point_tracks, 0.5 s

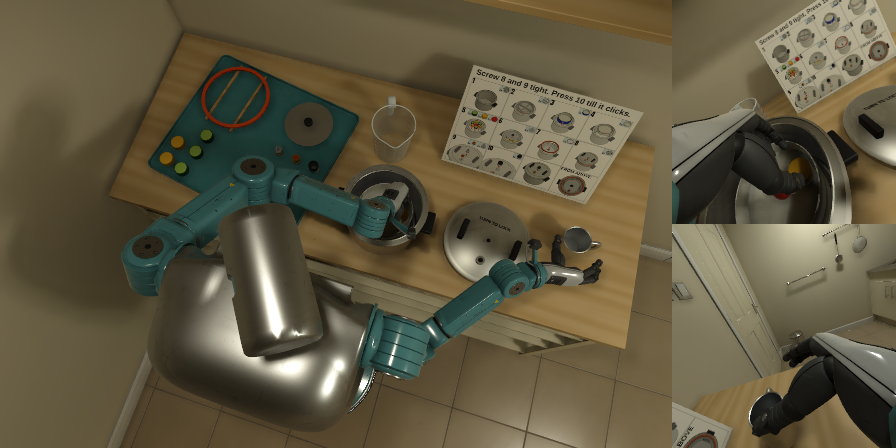R 588 68 1249, 57 -55 62, 79 57 -22, 92, tips 15 -7 124, 21 101 125, 4 100 125. L 169 -38 1316, 25 35 90, -28 92 -28, 27, tips 15 -18 125, 15 -75 126, 6 -44 74. Base. Camera 1395, -5 -30 -95
0: (561.7, 281.2, 1.176)
1: (556.0, 237.6, 1.262)
2: (597.2, 264.5, 1.237)
3: (0.015, -0.007, 0.124)
4: (0.021, 0.101, 0.125)
5: (0.004, 0.100, 0.125)
10: (394.1, 189.2, 1.207)
11: (398.7, 216.5, 1.309)
12: (403.1, 199.9, 1.322)
13: (0.015, -0.018, 0.125)
14: (0.015, -0.075, 0.126)
15: (0.006, -0.044, 0.074)
base: (0.000, 0.000, 0.000)

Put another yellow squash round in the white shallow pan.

0: (561.7, 281.2, 1.176)
1: (555.8, 237.5, 1.262)
2: (597.2, 264.5, 1.237)
3: (0.015, -0.008, 0.124)
10: (361.3, 169.7, 1.178)
11: (366.5, 198.7, 1.282)
12: (370.5, 181.8, 1.295)
